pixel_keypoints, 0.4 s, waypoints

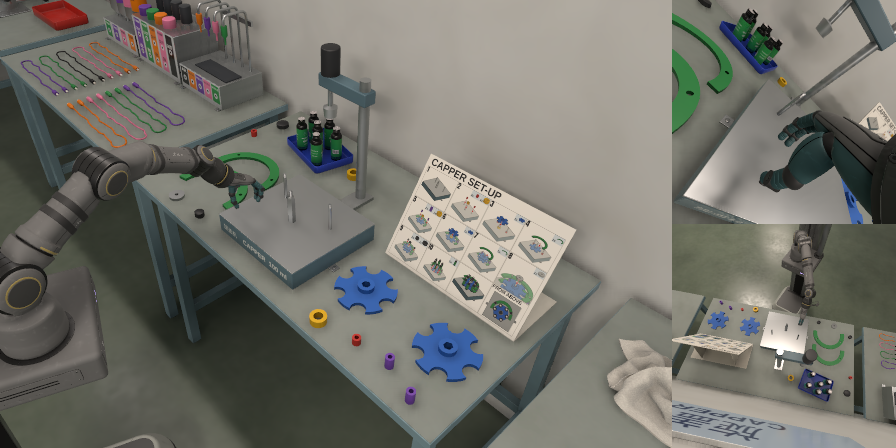R -249 -64 1611, 6 75 66, 86 -38 35, 48, tips 13 9 105, 20 70 105, 5 70 105. Base. Camera 1082, 1 -77 -63

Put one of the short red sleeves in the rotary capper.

R403412501399471500421458500t500500500i500500500m500500500 B575568547
